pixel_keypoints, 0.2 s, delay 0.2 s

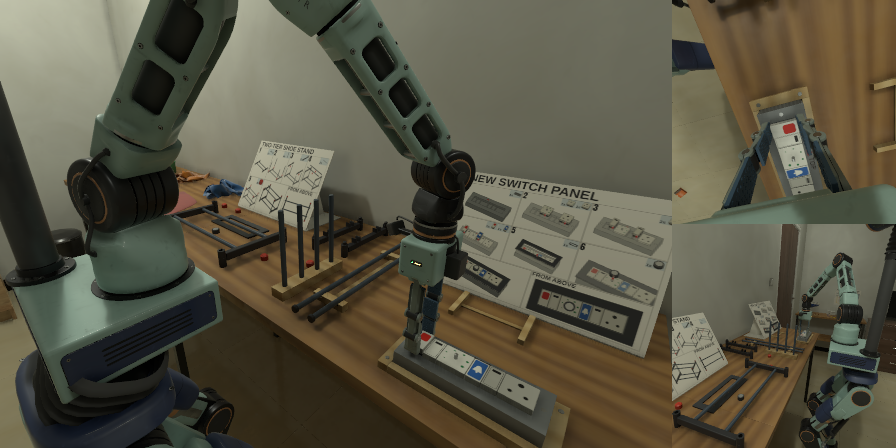R 146 186 562, -1 93 36, 66 -27 70, 44. Base. Camera 445, 1 -93 -36

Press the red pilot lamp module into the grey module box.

R590577508575678515590656501 B500500500
